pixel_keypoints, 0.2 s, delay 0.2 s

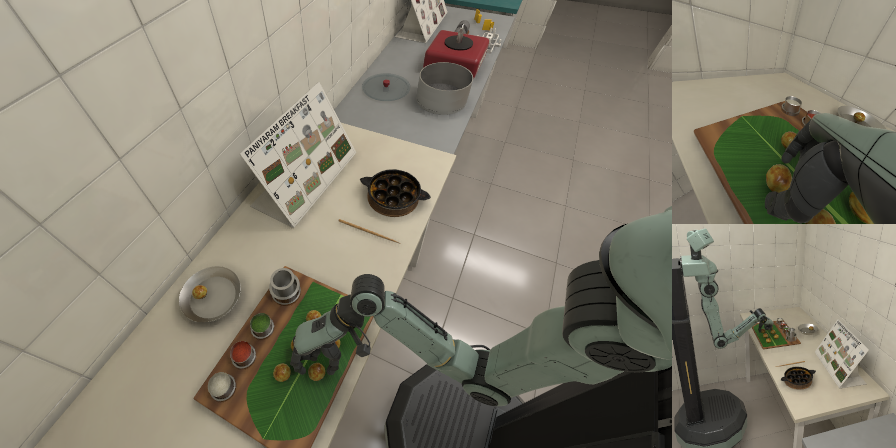R -49 355 867, 3 84 55, -100 1 4, 32, tips 20 21 149, 20 91 150, 8 53 89, -14 49 80. Base. Camera 950, -4 -60 -80

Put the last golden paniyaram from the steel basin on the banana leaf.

R466644486477698482459694486t500500500i500499500m500500500r500500500
